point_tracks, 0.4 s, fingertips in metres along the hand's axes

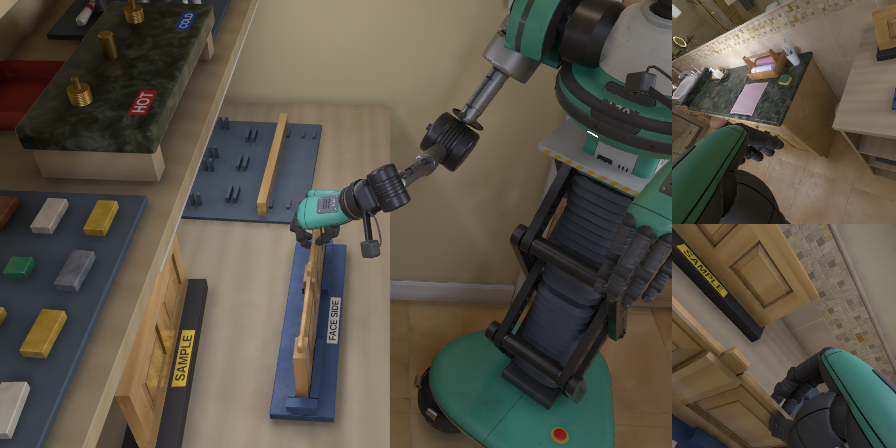R -42 30 1161, -11 46 88, -99 -13 -6, 6, tips 14 35 124, 24 56 126, 6 56 125, -10 38 59, -22 39 54. L 351 43 744, 1 73 69, 70 -49 51, 96, tips 15 12 123, 21 -106 124, 4 -106 125, -13 -107 122, -28 -104 102. Base. Camera 1836, 0 -73 -69
0: (318.3, 208.4, 1.055)
1: (319.4, 239.9, 1.162)
2: (305.7, 238.1, 1.160)
3 thumb: (0.014, 0.035, 0.124)
4 index: (0.024, 0.056, 0.126)
5 middle: (0.006, 0.056, 0.125)
6 ring: (-0.010, 0.038, 0.059)
7 little: (-0.022, 0.039, 0.054)
10: (664.6, 181.9, 0.662)
11: (649.9, 234.8, 0.774)
12: (605.3, 285.6, 0.715)
13 thumb: (0.015, 0.012, 0.123)
14 index: (0.021, -0.106, 0.124)
15 middle: (0.004, -0.106, 0.125)
16 ring: (-0.013, -0.107, 0.122)
17 little: (-0.028, -0.104, 0.102)
base: (0.000, 0.000, 0.000)

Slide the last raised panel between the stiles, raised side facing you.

0: (318.1, 195.5, 1.051)
1: (324.6, 229.5, 1.158)
2: (300.7, 226.4, 1.155)
3 thumb: (0.015, 0.024, 0.124)
4 index: (0.024, 0.069, 0.126)
5 middle: (0.006, 0.069, 0.126)
6 ring: (-0.010, 0.039, 0.062)
7 little: (-0.021, 0.040, 0.056)
10: (664.5, 181.9, 0.662)
11: (649.8, 234.9, 0.774)
12: (605.2, 285.6, 0.715)
